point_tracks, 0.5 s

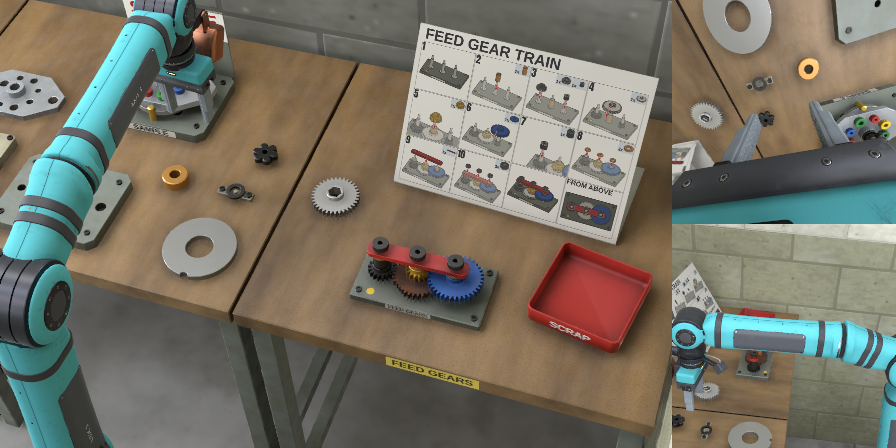R -258 -202 1973, 8 64 77, -91 -27 32, 63. Camera 1565, -8 -64 -77
0: (176.0, 57.3, 1.881)
1: (209.3, 114.1, 1.960)
2: (168.6, 102.9, 1.987)

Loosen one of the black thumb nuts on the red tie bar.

0: (223.5, 82.5, 1.846)
1: (240.1, 145.2, 1.919)
2: (228.9, 121.2, 1.958)
